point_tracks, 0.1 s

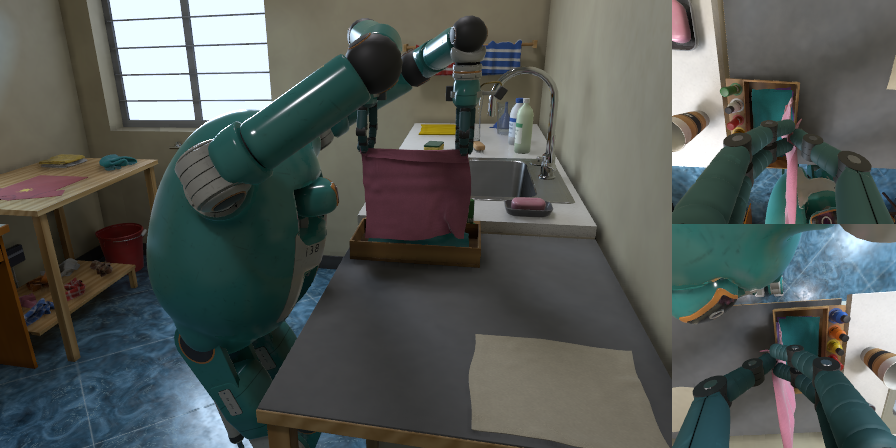R 68 -179 1201, 3 94 35, 25 -35 90, 0, tips 0 -17 143, 12 -7 143, -12 -5 143. L 281 -168 1159, 5 93 36, -24 36 -90, 0, tips 0 15 144, 12 3 144, -12 3 144. Base. Camera 524, -4 -94 -35
0: (364.4, 90.3, 1.158)
1: (364.1, 145.2, 1.192)
2: (365.8, 143.3, 1.210)
3: (0.000, -0.017, 0.143)
4: (0.012, -0.007, 0.143)
5: (-0.012, -0.005, 0.143)
10: (465.3, 90.6, 1.116)
11: (462.9, 147.6, 1.150)
12: (463.2, 145.5, 1.168)
13: (0.000, 0.015, 0.144)
14: (0.012, 0.003, 0.144)
15: (-0.012, 0.003, 0.144)
base: (0.000, 0.000, 0.000)

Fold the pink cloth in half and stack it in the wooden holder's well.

0: (364.3, 90.7, 1.158)
1: (364.0, 145.7, 1.192)
2: (365.7, 143.8, 1.210)
3: (0.000, -0.004, 0.137)
4: (0.012, -0.016, 0.138)
5: (-0.012, -0.012, 0.139)
10: (465.3, 91.1, 1.116)
11: (462.9, 148.0, 1.150)
12: (463.2, 145.9, 1.168)
13: (0.000, 0.000, 0.136)
14: (0.012, 0.014, 0.139)
15: (-0.012, 0.015, 0.138)
